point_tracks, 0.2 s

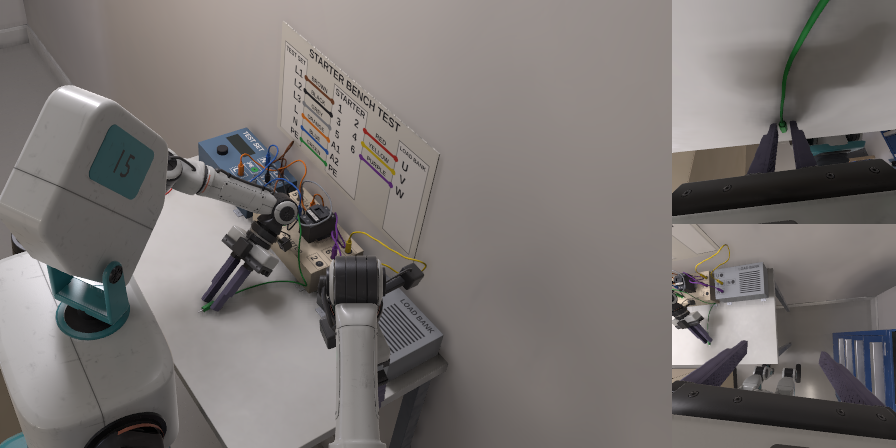R 27 206 1111, 1 53 85, 37 79 -50, 128. L -276 173 1671, -60 80 3, 69 54 -48, 22. Base. Camera 1309, 10 -73 -68
0: (353.8, 328.3, 1.010)
1: (334.6, 319.0, 1.148)
2: (372.6, 406.5, 1.075)
10: (243.7, 257.4, 1.668)
11: (217.4, 305.7, 1.661)
12: (205.9, 294.7, 1.682)
base: (0.000, 0.000, 0.000)

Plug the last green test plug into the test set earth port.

10: (243.7, 257.5, 1.668)
11: (214.3, 302.8, 1.667)
12: (208.9, 297.6, 1.676)
